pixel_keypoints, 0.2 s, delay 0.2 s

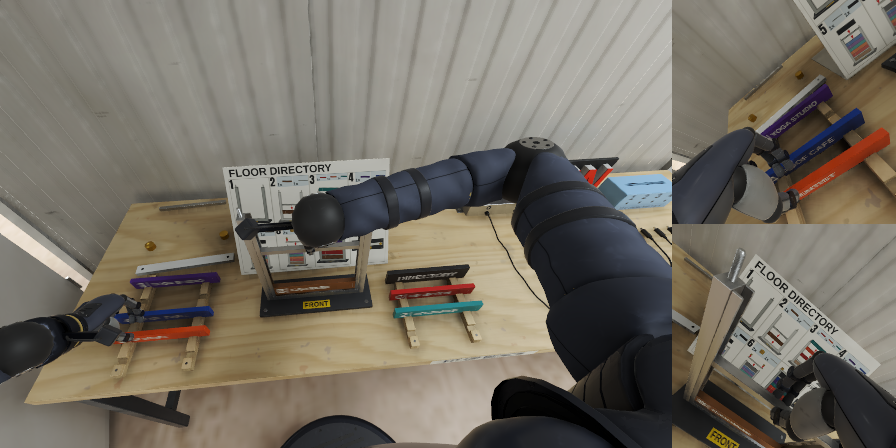R -54 44 589, -1 65 76, -14 -75 64, 6, tips 15 36 124, 23 57 125, 6 56 125, -9 35 64, -21 40 52. L -446 225 614, 0 66 76, 9 75 -65, 22, tips 15 -28 125, 24 -65 125, 6 -66 125, -10 -40 66, -21 -39 59. Base. Head -17 49. Camera 698, 0 -66 -76

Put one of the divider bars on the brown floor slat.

R471495566475554560475543552t502524490i498489496m500488494r500500500l500500500 L261615499292668496300636503t500500500i500500500m500500500r500500500l501500500 B500500500
